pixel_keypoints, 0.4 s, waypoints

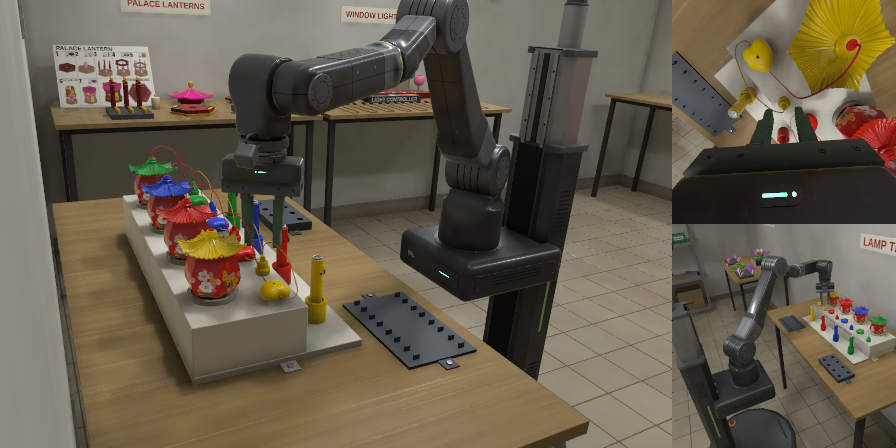R -108 20 856, -5 94 34, -100 -6 3, 30. Base. Camera 460, 5 -94 -34

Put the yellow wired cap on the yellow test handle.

R426430512442546511409543511
